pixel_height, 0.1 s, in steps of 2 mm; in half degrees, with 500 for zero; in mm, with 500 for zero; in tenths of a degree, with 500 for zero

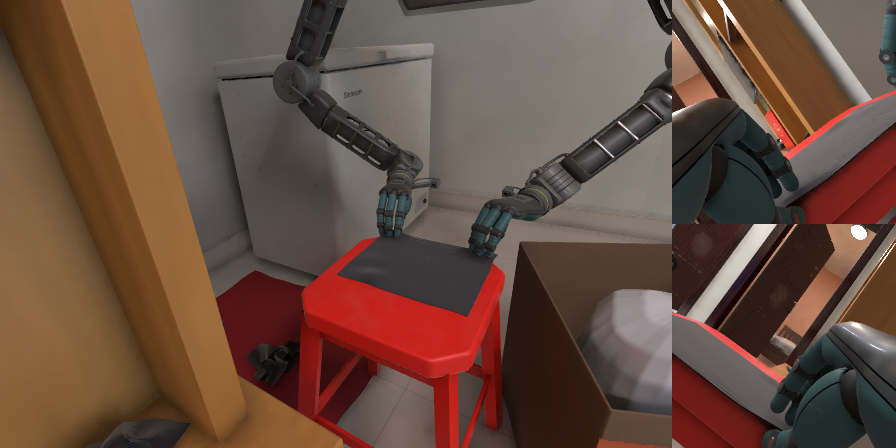R 98 347 680, -23 76 -61, -24 -66 -72, 14, tips 15 31 124, 21 61 125, 4 59 126, -13 59 122. L 243 349 584, -55 75 -37, 62 66 42, 14, tips 15 -31 124, 21 -59 125, 4 -62 125, -13 -59 122. Base. Camera 819, -4 42 91, 100 9 0

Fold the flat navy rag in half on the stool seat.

R395231237500500500493t500504500i500496500m500495500r500495500 L479247236500500500493t500497500i500505500m500504500r500506500 B500500500
